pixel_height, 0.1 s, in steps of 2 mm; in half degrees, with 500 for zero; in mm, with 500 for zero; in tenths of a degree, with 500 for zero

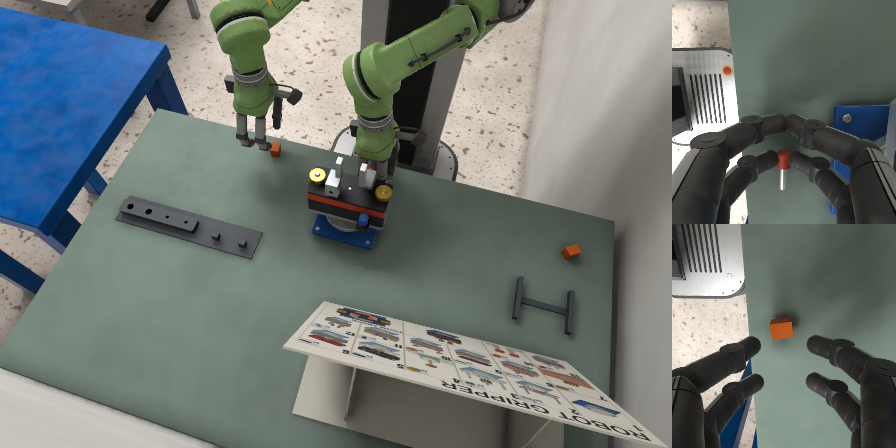R -150 738 618, 0 100 0, -27 0 -96, 37, tips 19 -26 146, 18 27 146, -18 27 146, -18 -27 147. L 85 775 542, 13 99 -5, -35 0 -94, 0, tips 18 7 143, 18 -4 142, -18 -12 145, -18 12 145. Base. Camera 1603, 0 88 48, 100 1 0

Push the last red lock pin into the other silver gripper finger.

R263131432500500500499t500500500i500500500m500500500r500500500 L377170414501455504500t500493496i500509496m500519491r500482492 B500500500
